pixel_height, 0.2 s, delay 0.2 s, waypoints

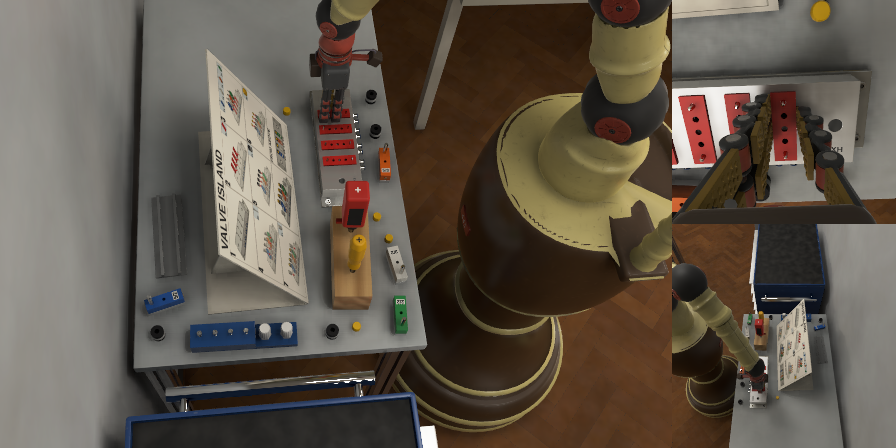R 70 1224 913, 0 100 0, -10 0 99, 22. Base. Camera 1280, 6 89 46, 100 -7 0

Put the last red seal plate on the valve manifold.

R328108055500500500505 B500500500
